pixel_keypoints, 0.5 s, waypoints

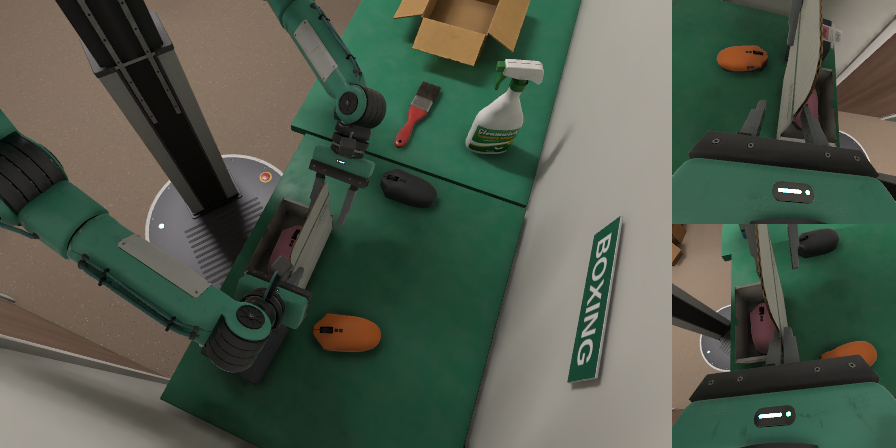R -73 89 772, 29 -31 91, 92 34 -17, 1. L -17 -21 831, -30 91 29, -92 -36 17, 51. Base. Camera 874, -1 -42 -91

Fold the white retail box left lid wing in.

R430620500455569500463574501 L509394500486480495495485505 B500500500
